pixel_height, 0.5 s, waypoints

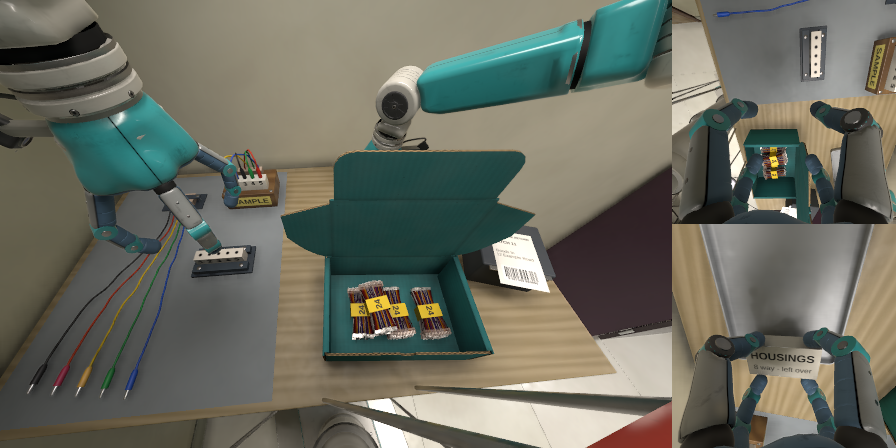R 84 377 392, -10 99 7, -52 1 -85, 57, tips 0 -35 124, 35 0 123, 0 36 123, -36 0 123. L -158 195 151, -1 100 0, -71 -1 71, 73, tips 0 43 123, 43 0 124, 0 -43 124, -44 0 123. Base. Head -17 53. Camera 438, 0 80 60, 100 0 0

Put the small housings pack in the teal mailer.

R426182107500500500468t500515496i480500493m500478493r520500494 L191219243500500500501t500500500i500500500m500500500r500500500
